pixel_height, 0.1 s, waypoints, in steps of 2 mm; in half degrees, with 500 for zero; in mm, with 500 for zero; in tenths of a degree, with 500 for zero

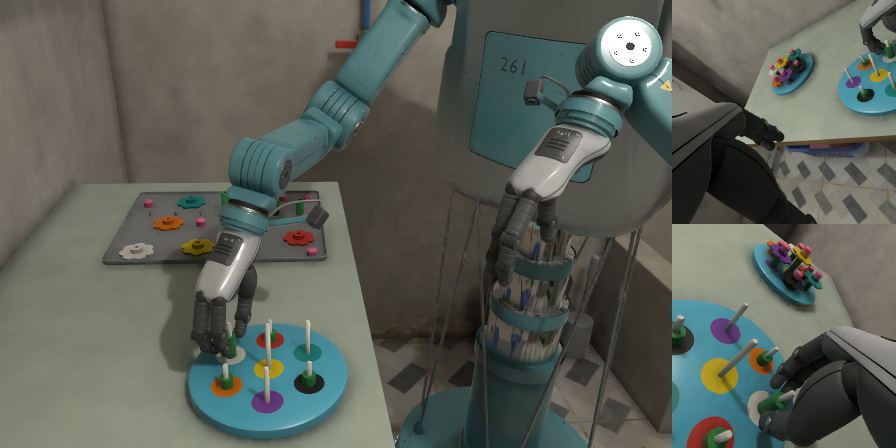R -126 460 594, 0 100 0, -46 0 -89, 25, tips 15 27 124, 23 67 125, 7 67 126. L 214 299 548, 0 100 0, 69 0 72, 96, tips 15 12 123, 21 -106 124, 4 -106 125. Base. Camera 1290, 1 44 90, 100 -2 0

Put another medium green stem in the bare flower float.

R228293444500500500501t500499500i500500500m500500500 L522249495 B500500500
